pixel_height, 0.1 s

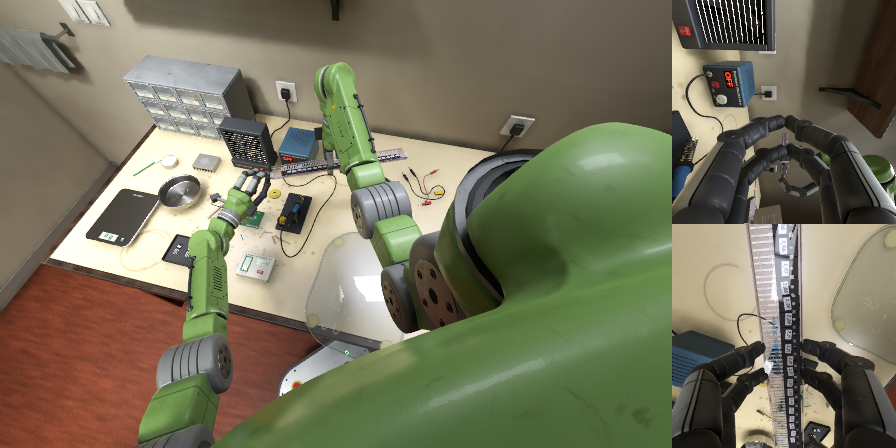R -6 619 564, -2 100 0, 17 0 -98, 37, tips 17 -28 145, 18 25 145, -18 27 146, -18 -26 146. L -219 623 519, 41 0 91, 0 -100 0, 0, tips 18 6 146, 18 -6 146, -18 -3 143, -18 8 146. Head -32 60. Camera 839, 0 87 49, 100 0 0

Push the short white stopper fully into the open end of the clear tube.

R330162221500500501485t501537482i500452471m500450470r500550469 L265174216500501500501t500497499i500503499m500500501r500496498
